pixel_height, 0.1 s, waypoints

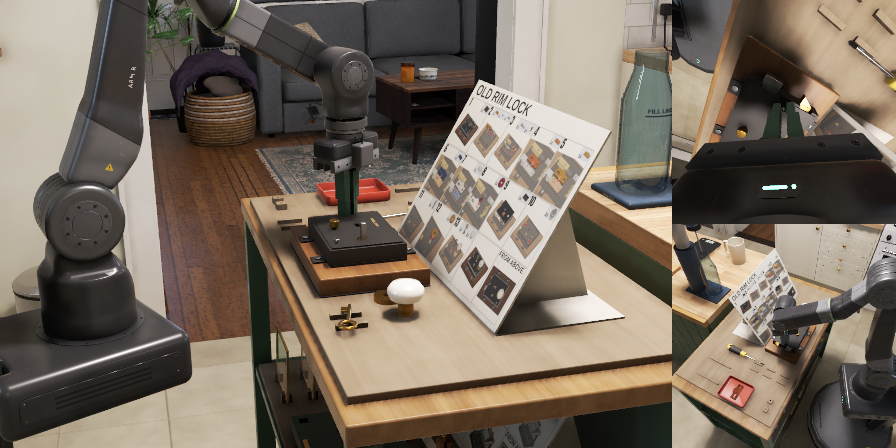R 9 456 1464, 0 100 0, 66 0 75, 8. Base. Camera 542, -1 31 95, 100 2 0

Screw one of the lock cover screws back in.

R347206086500578500493 B500500500
